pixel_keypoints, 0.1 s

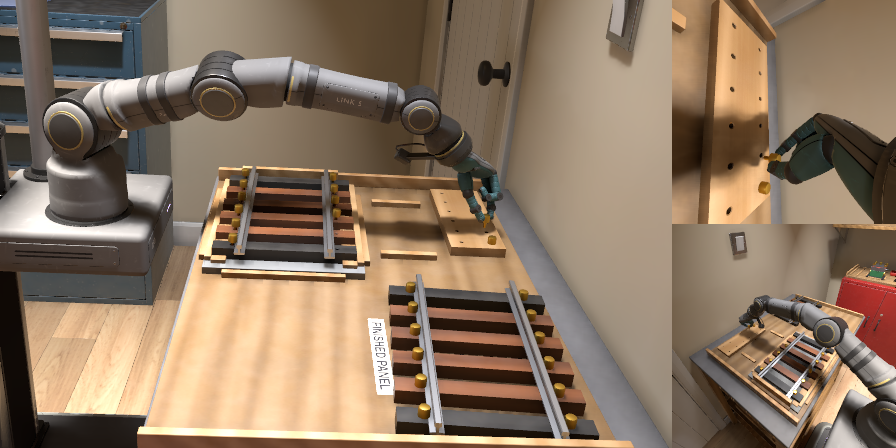R 251 -17 1308, 22 97 4, 80 -20 57, 3, tips 13 27 104, 13 49 105, 6 37 60. Base. Camera 578, 6 -91 -41

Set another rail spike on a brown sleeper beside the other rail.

R608354477623462481629458480t500506499i501494498m500500498 B500500500
